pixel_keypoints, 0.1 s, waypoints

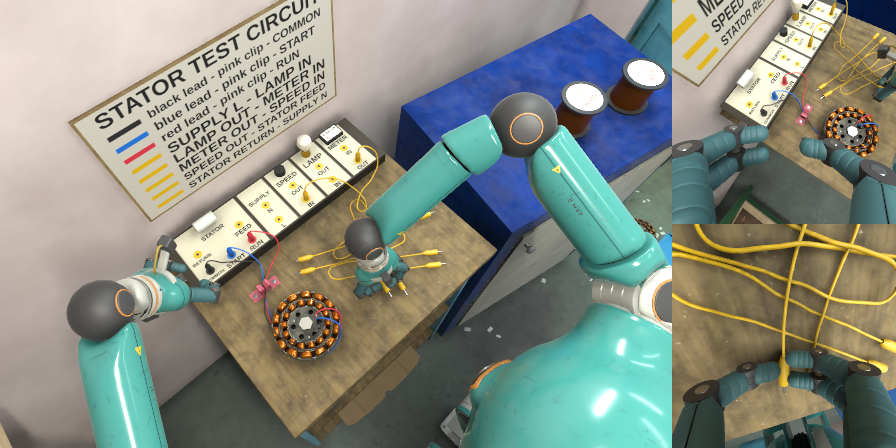R 101 130 984, 22 45 87, 82 -57 8, 5, tips 0 -12 129, 12 10 130, -12 10 130. L -240 93 780, 17 -4 98, 94 31 -15, 29, tips 0 24 130, 12 -23 131, -12 -22 131. Base. Camera 942, -3 -46 -88

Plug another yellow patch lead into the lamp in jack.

R538555490543590491550583491t500504498i500498499m500498499 L319600500370586501347574500t500500500i500500500m500500500 B500500500
